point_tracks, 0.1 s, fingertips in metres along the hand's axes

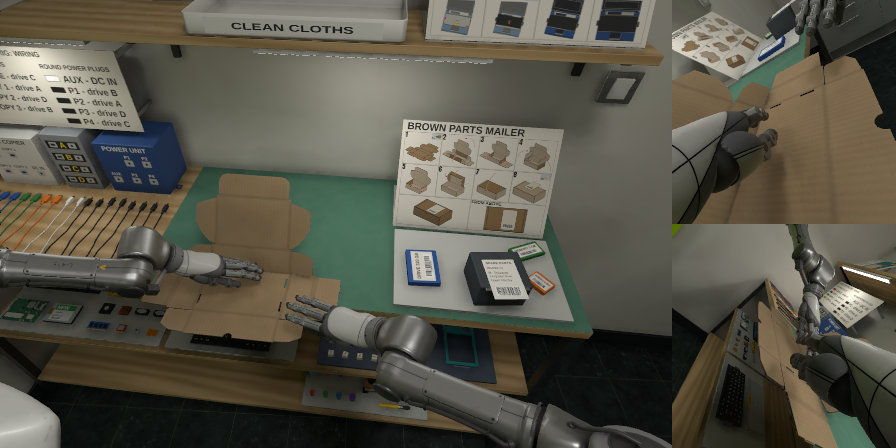R -11 252 886, -21 41 89, -87 -49 2, 40, tips 30 104 101, 29 155 105, 5 166 110, -19 156 106. L -293 172 991, 5 70 71, -94 28 -21, 40, tips 30 -104 101, 29 -155 104, 5 -165 110, -19 -154 109. Base. Camera 1661, 0 -72 -70
0: (342.3, 326.6, 0.780)
1: (342.0, 343.2, 0.886)
2: (318.5, 329.9, 0.887)
3 thumb: (0.030, 0.104, 0.101)
4 index: (0.029, 0.155, 0.105)
5 middle: (0.005, 0.166, 0.110)
6 ring: (-0.019, 0.156, 0.106)
10: (203.2, 261.8, 0.906)
11: (205.0, 296.1, 0.985)
12: (228.9, 288.5, 0.997)
13 thumb: (0.030, -0.104, 0.101)
14 index: (0.029, -0.155, 0.104)
15 middle: (0.005, -0.165, 0.110)
16 ring: (-0.019, -0.154, 0.109)
base: (0.000, 0.000, 0.000)

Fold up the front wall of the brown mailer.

0: (329.6, 341.3, 0.769)
1: (331.3, 353.7, 0.877)
2: (308.2, 339.1, 0.879)
3 thumb: (0.030, 0.104, 0.102)
4 index: (0.029, 0.155, 0.104)
5 middle: (0.005, 0.165, 0.110)
6 ring: (-0.019, 0.156, 0.105)
10: (200.0, 258.6, 0.913)
11: (201.5, 292.5, 0.992)
12: (225.7, 286.8, 1.001)
13 thumb: (0.031, -0.104, 0.101)
16 ring: (-0.019, -0.157, 0.105)
